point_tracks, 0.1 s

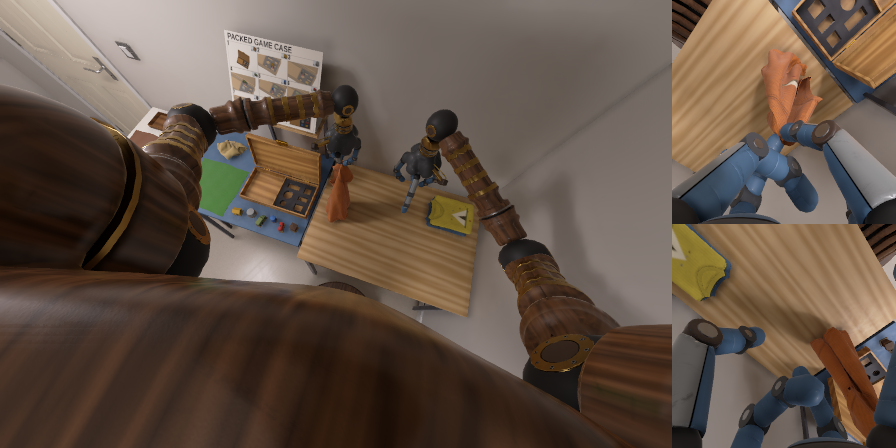R 295 -171 887, 0 36 93, -95 -29 11, 54, tips 0 -44 178, 140 0 161, 0 30 178, 26 0 113. L 25 -257 918, 0 36 93, -95 -30 11, 1, tips 0 7 177, -26 0 114, 0 -13 180, -140 0 160. Base. Head 18 69. Camera 1230, 0 -36 -93
0: (420.0, 160.9, 0.775)
1: (418.7, 182.2, 0.883)
2: (400.3, 177.3, 0.891)
3: (0.000, -0.044, 0.178)
4: (0.140, 0.000, 0.161)
5: (0.000, 0.030, 0.178)
6: (0.026, 0.000, 0.113)
10: (341.9, 139.4, 0.806)
11: (338.6, 159.6, 0.919)
12: (343.5, 160.9, 0.917)
13: (0.000, 0.007, 0.177)
14: (-0.026, 0.000, 0.114)
15: (0.000, -0.013, 0.180)
16: (-0.140, 0.000, 0.160)
base: (0.000, 0.000, 0.000)
head: (0.319, 1.197)

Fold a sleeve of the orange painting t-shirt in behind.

0: (420.3, 163.6, 0.777)
1: (419.3, 183.8, 0.887)
2: (399.4, 178.7, 0.894)
3: (0.000, -0.045, 0.179)
5: (0.000, 0.036, 0.178)
6: (0.026, 0.000, 0.114)
10: (342.2, 138.9, 0.803)
11: (338.9, 159.2, 0.916)
12: (343.6, 160.5, 0.914)
13: (0.000, 0.003, 0.175)
15: (0.000, -0.005, 0.175)
